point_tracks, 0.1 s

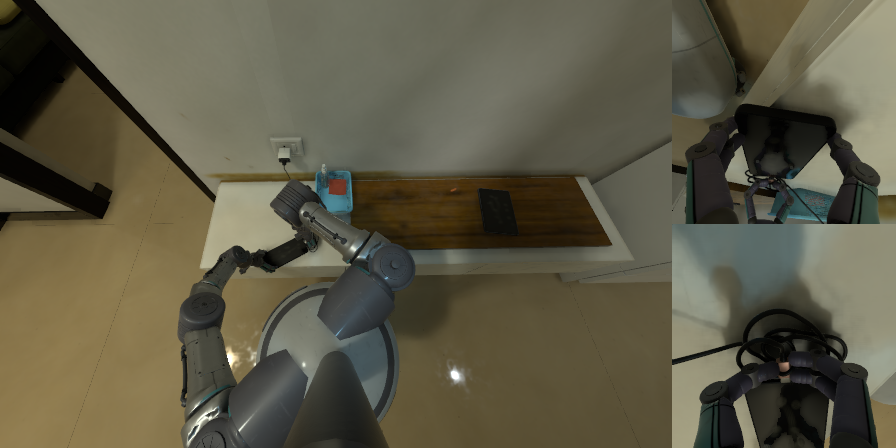R -106 65 875, 0 42 91, 50 79 -36, 6, tips 0 -9 84, 8 9 85, -8 9 85. L -248 136 837, 37 19 91, -56 -74 38, 69, tips 0 41 96, 8 -41 97, -8 -37 97. Camera 832, 0 -41 -91
0: (304.0, 227.4, 0.766)
1: (306.3, 236.9, 0.880)
2: (309.4, 242.4, 0.870)
3: (0.000, -0.009, 0.084)
4: (0.008, 0.009, 0.085)
5: (-0.008, 0.009, 0.085)
10: (244.8, 258.0, 0.728)
11: (263.3, 250.2, 0.854)
12: (273.9, 269.2, 0.820)
13: (0.000, 0.041, 0.096)
14: (0.008, -0.041, 0.097)
15: (-0.008, -0.037, 0.097)

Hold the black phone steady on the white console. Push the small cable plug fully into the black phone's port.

0: (304.4, 227.8, 0.769)
1: (307.0, 237.9, 0.882)
2: (309.4, 242.0, 0.875)
3: (0.000, 0.005, 0.072)
4: (0.008, -0.003, 0.078)
5: (-0.008, -0.005, 0.077)
10: (244.9, 258.1, 0.728)
11: (264.2, 251.7, 0.851)
12: (273.0, 267.6, 0.823)
13: (0.000, 0.006, 0.092)
14: (0.008, -0.008, 0.095)
15: (-0.008, -0.014, 0.095)
